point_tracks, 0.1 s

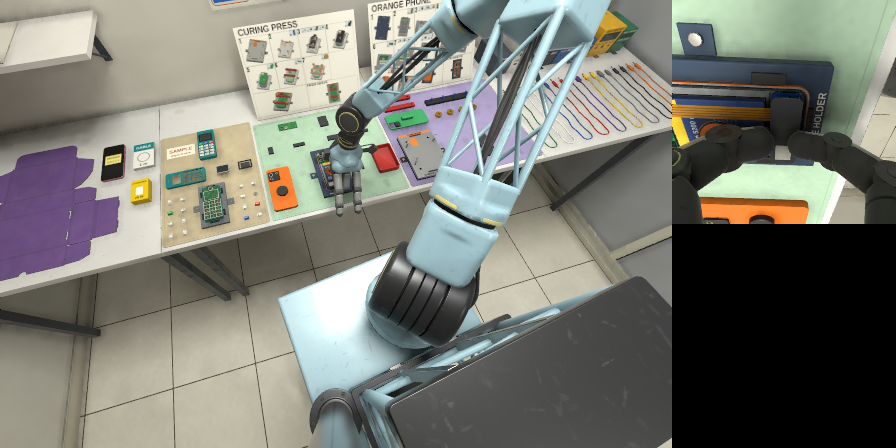R 4 -139 976, -17 50 85, 27 85 -45, 10, tips 0 -20 158, 30 125 157, 0 13 159, -30 125 157. Base. Camera 831, 0 -46 -89
0: (343.1, 155.9, 0.874)
1: (335.0, 177.4, 0.983)
2: (337.5, 184.6, 0.970)
3: (0.000, -0.020, 0.158)
4: (0.030, 0.125, 0.157)
5: (0.000, 0.013, 0.159)
6: (-0.030, 0.125, 0.157)
base: (0.000, 0.000, 0.000)

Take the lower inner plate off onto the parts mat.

0: (343.2, 156.4, 0.876)
1: (335.2, 178.4, 0.984)
2: (337.3, 184.4, 0.972)
3: (0.000, -0.019, 0.158)
5: (0.000, 0.008, 0.161)
